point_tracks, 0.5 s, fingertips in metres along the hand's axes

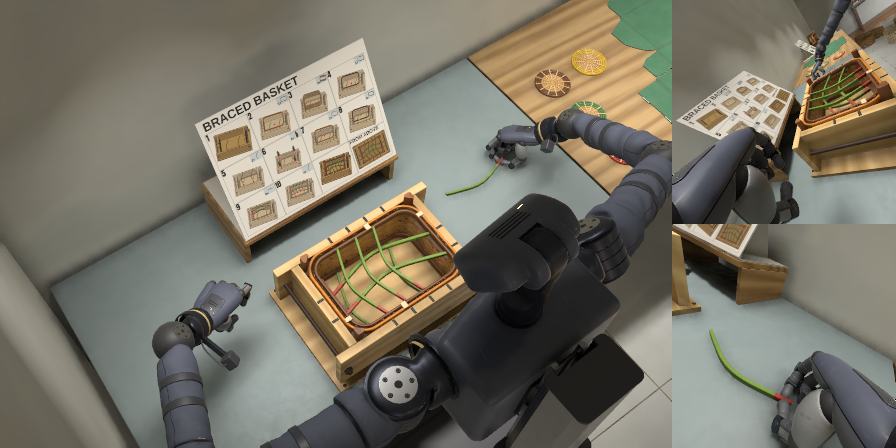R 414 -154 2024, -28 68 68, -82 -53 20, 0, tips 18 37 106, 19 53 108, 7 45 63, -10 43 56, -21 38 54. L -193 173 1586, 15 26 95, -47 87 -16, 8, tips 18 -30 107, 18 -63 108, 6 -43 74, -10 -41 66, -21 -39 59. Base. Camera 2410, 0 -52 -86
0: (517.5, 126.8, 1.942)
1: (500.6, 164.5, 2.022)
2: (493.8, 160.5, 2.026)
3 thumb: (0.018, 0.037, 0.106)
4 index: (0.019, 0.053, 0.108)
5 middle: (0.007, 0.045, 0.063)
6 ring: (-0.010, 0.043, 0.056)
7 little: (-0.021, 0.038, 0.054)
10: (221.2, 299.5, 1.471)
11: (235.1, 316.1, 1.583)
12: (242.1, 303.5, 1.588)
13 thumb: (0.018, -0.030, 0.107)
14 index: (0.018, -0.063, 0.108)
15 middle: (0.006, -0.043, 0.074)
16 ring: (-0.010, -0.041, 0.066)
17 little: (-0.021, -0.039, 0.059)
base: (0.000, 0.000, 0.000)

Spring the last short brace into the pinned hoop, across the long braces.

0: (517.5, 127.6, 1.943)
1: (502.9, 166.6, 2.022)
2: (491.6, 159.8, 2.028)
3 thumb: (0.018, 0.025, 0.107)
4 index: (0.018, 0.064, 0.107)
5 middle: (0.007, 0.045, 0.069)
6 ring: (-0.010, 0.042, 0.059)
7 little: (-0.021, 0.038, 0.056)
10: (221.3, 299.2, 1.472)
11: (235.2, 315.8, 1.584)
12: (242.2, 303.2, 1.588)
14 index: (0.018, -0.063, 0.107)
15 middle: (0.006, -0.044, 0.073)
16 ring: (-0.010, -0.041, 0.065)
17 little: (-0.021, -0.038, 0.058)
